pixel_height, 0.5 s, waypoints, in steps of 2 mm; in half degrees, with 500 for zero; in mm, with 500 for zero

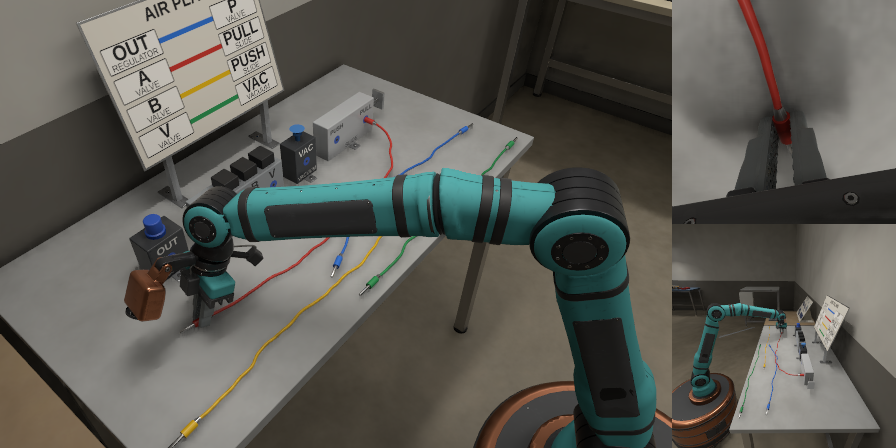R -256 821 613, -23 95 -19, 63 0 -78, 12. Camera 1697, 0 69 72, 100 1 0

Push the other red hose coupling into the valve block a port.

R202292463500523500488
